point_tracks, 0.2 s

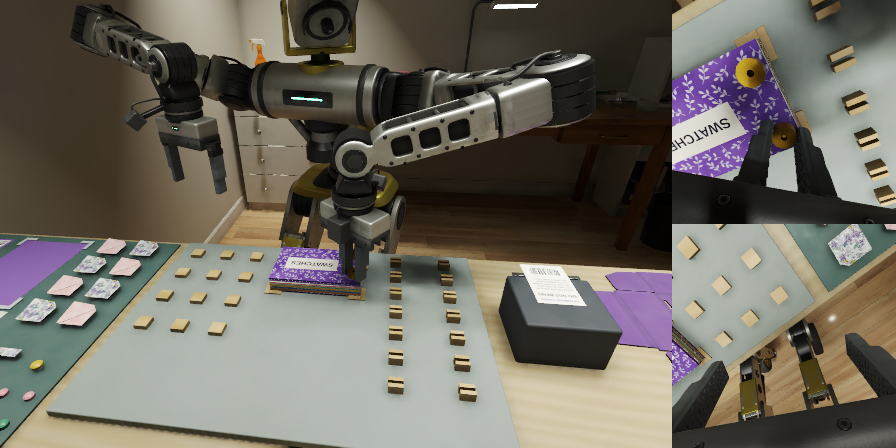R -264 -84 736, 2 87 49, -85 -25 47, 110. L 30 79 657, 2 87 49, 70 34 -63, 21. Base. Camera 445, -2 -87 -49
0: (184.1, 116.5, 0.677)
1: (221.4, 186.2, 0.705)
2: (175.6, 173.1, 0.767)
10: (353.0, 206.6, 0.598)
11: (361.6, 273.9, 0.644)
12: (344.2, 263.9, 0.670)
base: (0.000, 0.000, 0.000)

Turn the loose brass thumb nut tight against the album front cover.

0: (184.2, 116.6, 0.677)
1: (221.4, 186.3, 0.705)
2: (175.7, 173.1, 0.767)
10: (353.0, 206.6, 0.598)
11: (357.2, 273.2, 0.646)
12: (348.4, 264.6, 0.668)
